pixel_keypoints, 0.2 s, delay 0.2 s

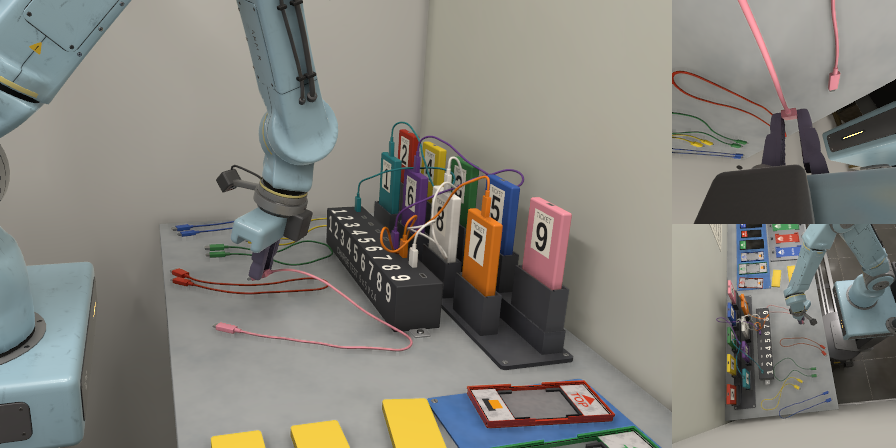R -97 55 922, -26 88 40, -39 28 -87, 14. Base. Camera 1212, 3 -95 -31

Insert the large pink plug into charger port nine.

R463410496464537479460544491 B500500500
